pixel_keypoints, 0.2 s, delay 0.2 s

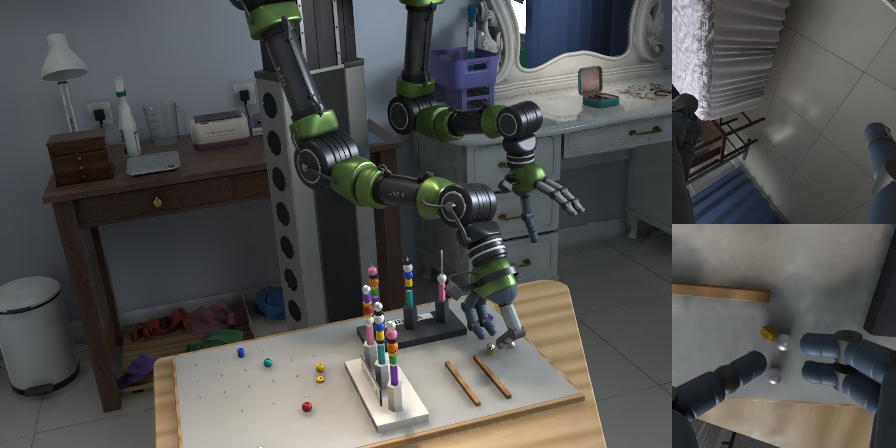R 264 197 1190, 8 93 37, -42 -30 86, 24, tips 0 -21 130, 12 20 131, -12 20 131. L 471 -2 1537, 45 86 -23, -34 40 85, 126, tips 0 75 145, 12 -74 147, -12 -74 147. Base. Camera 670, -9 -93 -37

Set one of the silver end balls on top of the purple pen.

R655590506664695503648676507t500500500m500500500 L687427500695517500735476500 B500500500
